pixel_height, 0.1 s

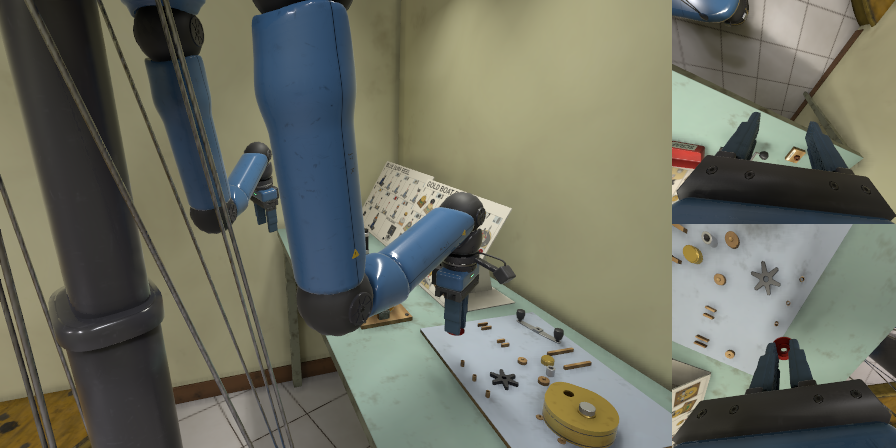R 220 420 682, 1 100 0, -61 0 -79, 18. L -227 364 1198, 2 99 14, -59 -10 80, 64. Base. Camera 527, -1 30 96, 100 3 0

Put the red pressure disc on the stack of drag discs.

R439304123499491501494 L266223163 B500500500
